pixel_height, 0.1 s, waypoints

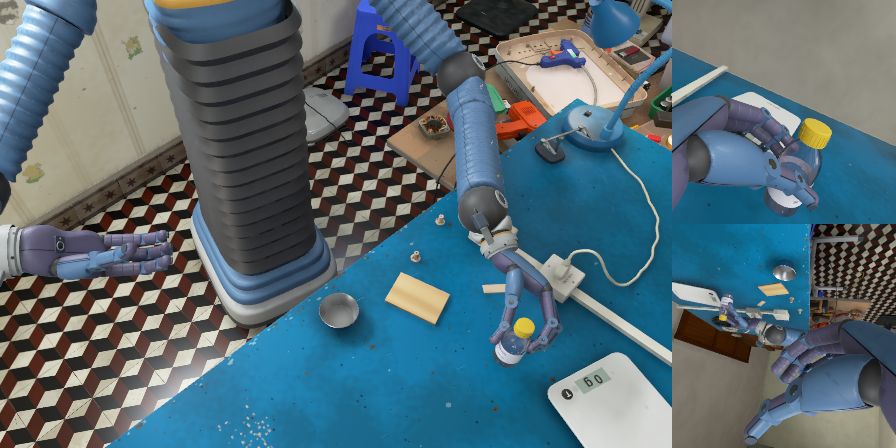R -233 558 395, 94 -34 -9, 34 81 47, 55, tips 15 6 144, 23 77 142, 6 77 142, -10 77 137. L 288 829 415, -32 35 -88, -93 6 36, 41, tips 13 -16 145, 23 -72 143, 6 -71 142, -11 -67 137. Camera 916, 0 79 62, 100 0 0

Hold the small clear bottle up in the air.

R151251355510503503499t500499500i500500500m500500500r500500500 L509333100500500501485t502476499i498518495m500509497r500502500
